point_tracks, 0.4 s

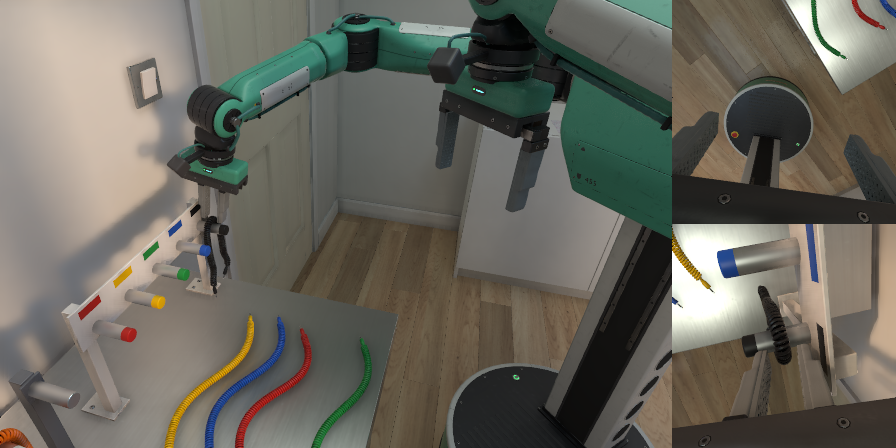R -236 -21 861, -18 79 58, -95 -30 12, 24. L 169 -56 532, -1 84 55, -48 -48 73, 110. Camera 663, 1 -84 -55
0: (213.8, 157.4, 0.792)
1: (223.0, 215.5, 0.859)
2: (202.3, 208.7, 0.864)
10: (497.5, 73.7, 0.467)
11: (441.1, 156.0, 0.580)
12: (519.3, 200.7, 0.485)

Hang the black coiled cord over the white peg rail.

0: (225.6, 133.8, 0.759)
1: (234.0, 196.2, 0.826)
2: (212.5, 189.2, 0.831)
10: (497.9, 73.5, 0.467)
11: (441.2, 155.8, 0.580)
12: (519.5, 200.6, 0.485)
